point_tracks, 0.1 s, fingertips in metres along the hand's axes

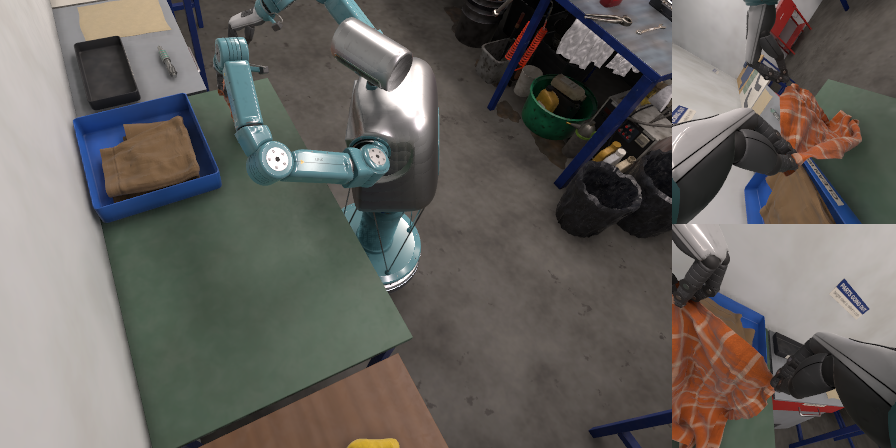R -298 -542 1343, -23 57 79, -97 -17 -17, 0, tips 11 44 124, 21 43 123, 7 50 126. L -319 -385 1243, -24 57 78, 35 81 -48, 0, tips 16 -39 126, 22 -51 126, 5 -49 125. Base. Camera 1977, 8 -53 -84
0: (241.7, 11.7, 1.249)
1: (242.5, 49.4, 1.345)
2: (236.0, 47.8, 1.342)
3 thumb: (0.011, 0.044, 0.124)
4 index: (0.021, 0.043, 0.123)
5 middle: (0.007, 0.050, 0.126)
10: (226.0, 52.2, 1.149)
11: (224.9, 91.3, 1.238)
12: (223.3, 86.7, 1.248)
13 thumb: (0.016, -0.039, 0.126)
14 index: (0.022, -0.051, 0.126)
15 middle: (0.005, -0.049, 0.125)
base: (0.000, 0.000, 0.000)

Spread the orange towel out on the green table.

0: (249.1, 3.2, 1.224)
1: (247.6, 41.4, 1.321)
2: (241.0, 39.9, 1.316)
3 thumb: (0.019, 0.076, 0.107)
4 index: (0.018, 0.026, 0.113)
5 middle: (0.005, 0.039, 0.119)
10: (233.2, 44.0, 1.123)
11: (229.5, 84.1, 1.211)
12: (228.3, 79.3, 1.221)
13 thumb: (0.019, -0.076, 0.107)
14 index: (0.019, -0.027, 0.113)
15 middle: (0.005, -0.038, 0.119)
